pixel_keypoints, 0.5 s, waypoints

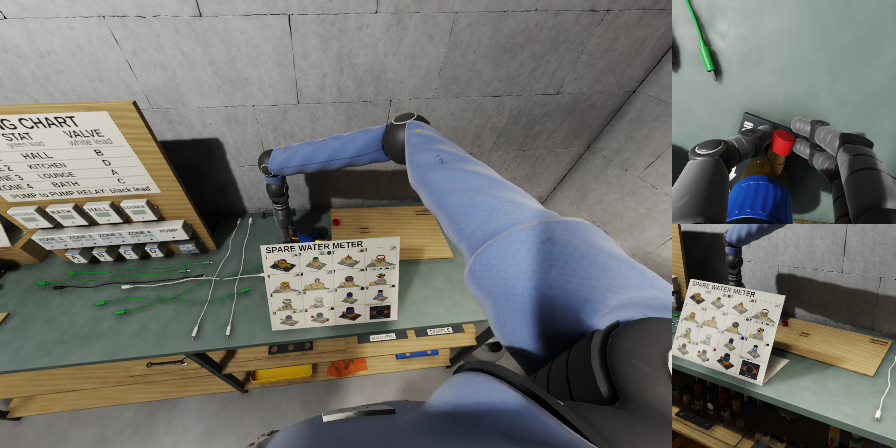R -206 54 1037, 0 69 72, -15 -72 68, 22, tips 0 -25 176, 15 18 176, -15 22 178. Base. Head -16 46. Camera 825, 0 -69 -72

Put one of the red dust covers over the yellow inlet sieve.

R449488500453521505453514495t500505498i500501500m500493498 B500500500 E501500
